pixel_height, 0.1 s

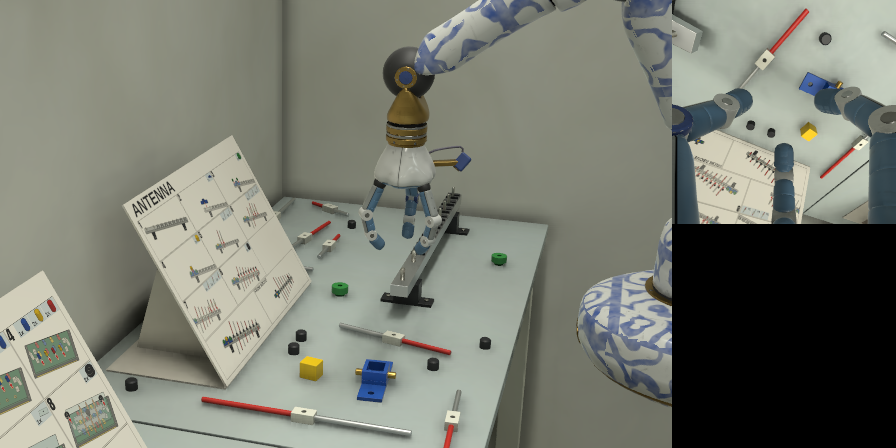R 110 524 1452, 0 100 1, -28 1 -96, 55, tips 0 -36 146, 31 18 147, -31 18 147. Base. Camera 713, 1 33 94, 100 -2 0

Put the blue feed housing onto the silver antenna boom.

R399246180500499500500t500500500i500500500m500500500
